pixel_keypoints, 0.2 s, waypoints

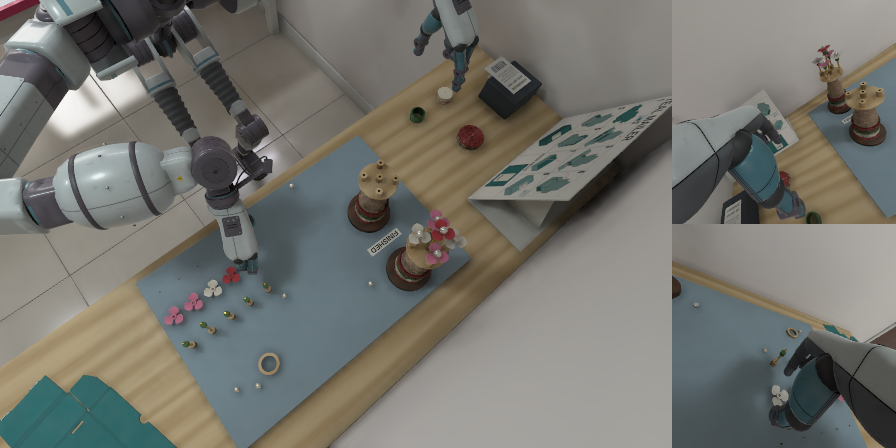R -198 65 895, -4 35 94, 18 93 -33, 37, tips 21 19 153, 21 97 154, 9 55 93. L 222 -342 833, -4 34 94, -62 -75 25, 68, tips 22 2 154, 21 -118 155, 9 -54 92. Base. Camera 949, 4 -34 -94

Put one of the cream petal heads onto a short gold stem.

R400526529409531525411566525t500499500i500500500m500500500 L619194501588246500614282502t500500500i500500500m500500500 B500500500
